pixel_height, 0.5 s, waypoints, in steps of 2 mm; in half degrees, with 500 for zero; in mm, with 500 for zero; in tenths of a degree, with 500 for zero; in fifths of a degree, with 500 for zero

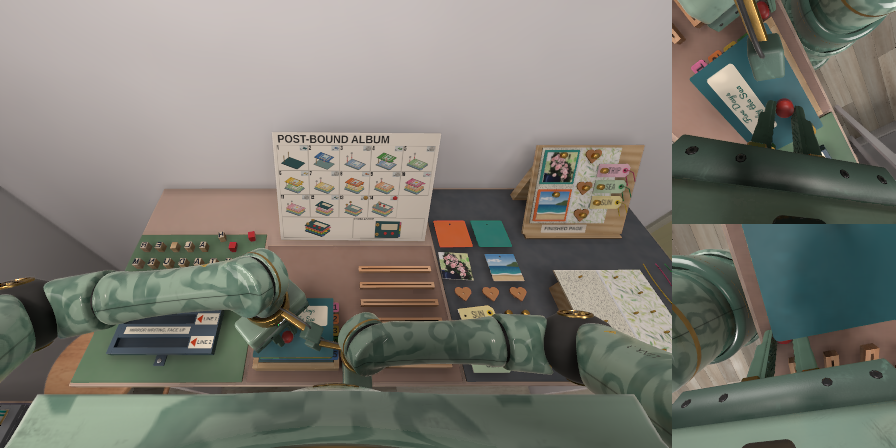R 28 671 100, -10 99 -1, -1 1 100, 21. L -97 557 139, 6 99 -8, -70 -1 -72, 21. Base. Head 0 54. Camera 1472, 0 81 58, 100 0 0

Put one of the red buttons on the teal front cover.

R348365400500500500480 L285335450500500500480 B500500500 E501500
